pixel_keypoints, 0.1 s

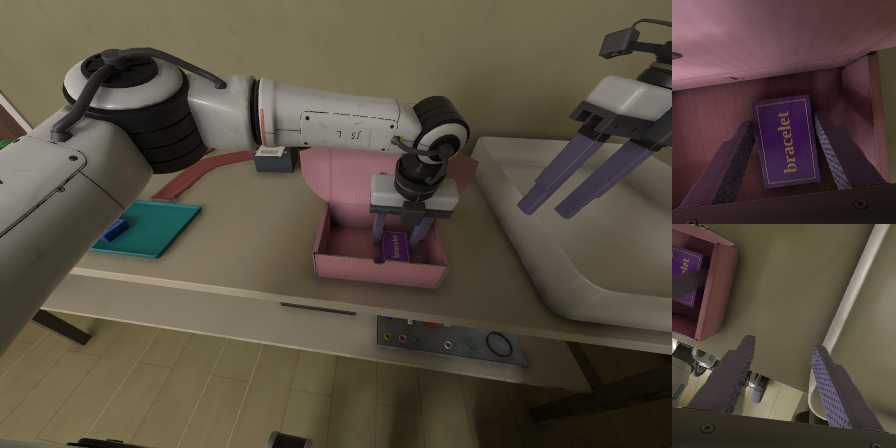R 333 -27 362, -17 71 69, 98 9 15, 60. L 125 36 491, 2 57 82, 99 8 -8, 64. Base. Head 9 43. Camera 389, 0 -73 -68

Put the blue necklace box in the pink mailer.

R789361499 L576424391586495412535490416 B500500500 E500500
